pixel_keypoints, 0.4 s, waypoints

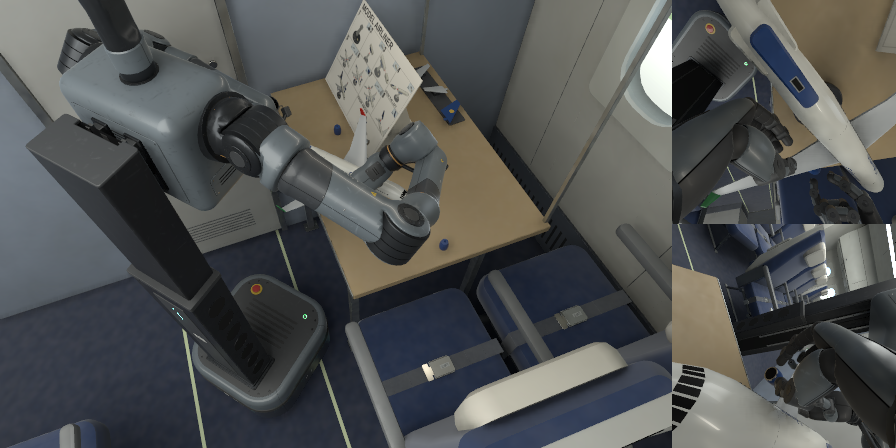R 45 -76 1186, -39 24 89, -69 56 -46, 4, tips 16 37 120, 26 71 125, 6 45 63, -14 43 56. L -56 -116 1229, 82 53 -20, 12 -51 -85, 17, tips 16 -31 123, 25 -64 125, 6 -63 124, -13 -40 66. Base. Camera 1939, -6 -55 -84

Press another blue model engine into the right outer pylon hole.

R549423456531441464520454457t501484503i500501500m500499509r500497508 L435395508470421505469435510t500500500i500500500m500500500r500500501 B500500500
